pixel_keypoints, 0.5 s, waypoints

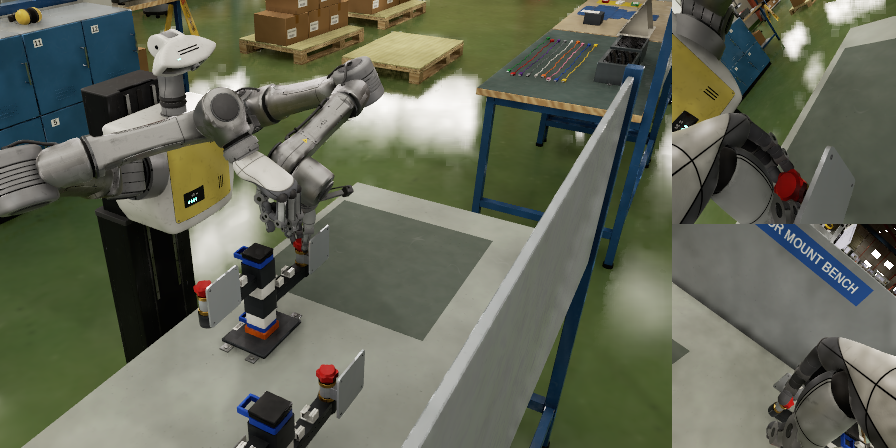R -103 7 1161, -2 87 50, 86 26 -43, 11, tips 15 32 134, 17 70 135, 7 47 80, -11 44 71. L -83 42 1505, 0 88 47, 46 41 -79, 30, tips 15 -28 134, 25 -76 136, 6 -73 135, -11 -46 60. Base. Camera 940, 1 -87 -50

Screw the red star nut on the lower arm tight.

R441415500437501499449506501t500500500i500499500m500499500r500500500 L463457500467530504462520497t505455479i498527491m500521491r499499500 B500500500
